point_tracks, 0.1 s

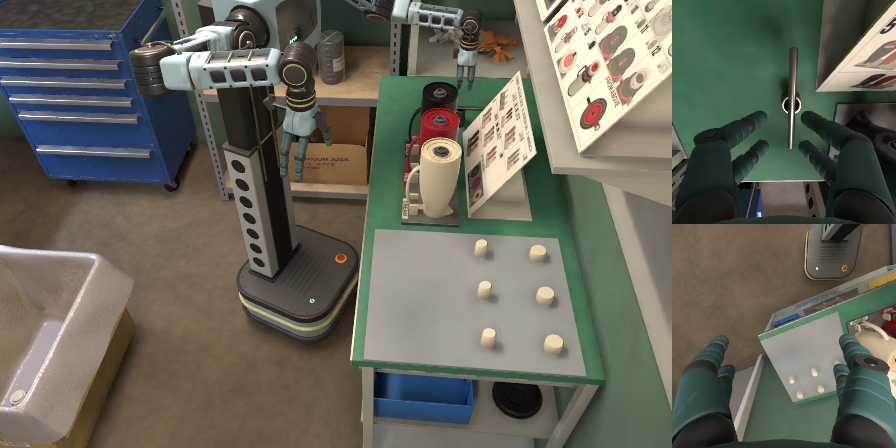R -63 -149 1242, 4 69 72, 47 -65 59, 112, tips 19 -66 131, 19 66 131, -19 66 131, -19 -66 131. L 445 -493 1988, 4 69 72, -13 72 -68, 34, tips 19 25 131, 19 -25 131, -19 -25 131, -19 25 131. Base. Camera 1284, -4 -69 -72
0: (301.3, 108.4, 1.155)
1: (290.1, 172.7, 1.203)
2: (320.7, 137.4, 1.281)
3: (0.019, -0.066, 0.131)
4: (0.019, 0.066, 0.131)
5: (-0.019, 0.066, 0.131)
6: (-0.019, -0.066, 0.131)
10: (467.5, 49.6, 1.902)
11: (463.2, 85.3, 1.970)
12: (463.0, 76.8, 2.006)
13: (0.019, 0.025, 0.131)
14: (0.019, -0.025, 0.131)
15: (-0.019, -0.025, 0.131)
16: (-0.019, 0.025, 0.131)
base: (0.000, 0.000, 0.000)

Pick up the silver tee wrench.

0: (301.3, 108.6, 1.155)
1: (290.1, 172.9, 1.203)
2: (320.7, 137.6, 1.281)
10: (467.3, 51.8, 1.905)
11: (463.2, 87.4, 1.973)
12: (462.9, 78.9, 2.009)
